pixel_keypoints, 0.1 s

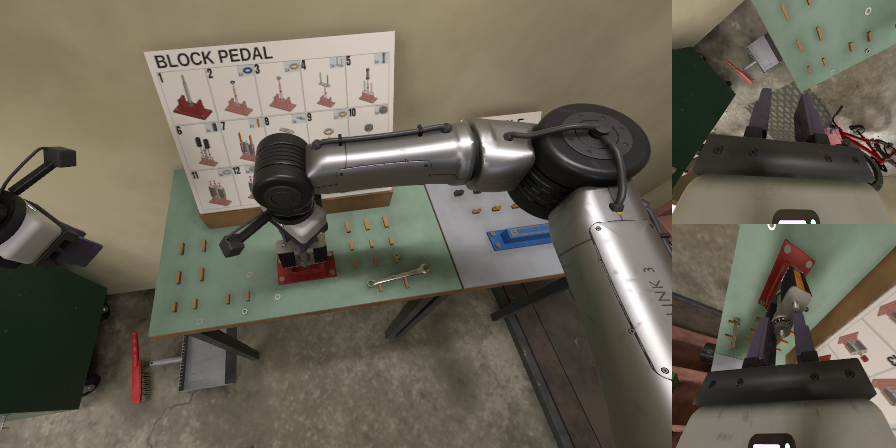R -65 23 518, 0 50 87, -75 -57 33, 24. L -387 34 443, 9 36 93, 85 46 -26, 31. Base. Head -8 60. Camera 604, 0 -50 -87

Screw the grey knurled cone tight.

R453460500474522510450515490 L149486499 B500500500
